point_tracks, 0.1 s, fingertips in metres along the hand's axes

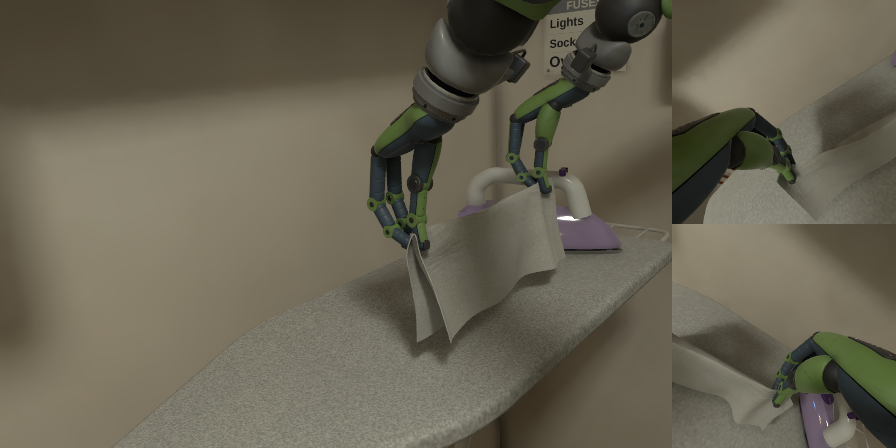R 303 -61 860, 9 96 26, -72 -12 69, 0, tips 14 35 147, 23 49 143, 6 50 144. L 90 12 651, 8 96 25, 72 12 -69, 0, tips 15 -34 146, 23 -49 143, 6 -48 143. Camera 1227, -8 -96 -26
0: (540.4, 98.9, 0.829)
1: (546.7, 181.9, 0.853)
2: (533.7, 181.0, 0.866)
3 thumb: (0.014, 0.035, 0.147)
4 index: (0.023, 0.049, 0.143)
5 middle: (0.006, 0.050, 0.144)
10: (409.6, 126.4, 0.621)
11: (422.5, 235.3, 0.644)
12: (408.0, 232.9, 0.658)
13 thumb: (0.015, -0.034, 0.146)
14 index: (0.023, -0.049, 0.143)
15 middle: (0.006, -0.048, 0.143)

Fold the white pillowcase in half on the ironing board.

0: (540.5, 99.2, 0.829)
1: (546.7, 182.1, 0.853)
2: (533.8, 181.2, 0.867)
3 thumb: (0.017, 0.061, 0.142)
4 index: (0.020, 0.034, 0.137)
5 middle: (0.005, 0.041, 0.140)
10: (409.4, 126.7, 0.621)
11: (422.4, 235.6, 0.644)
12: (407.7, 233.2, 0.658)
13 thumb: (0.017, -0.061, 0.142)
14 index: (0.020, -0.034, 0.136)
15 middle: (0.006, -0.040, 0.139)
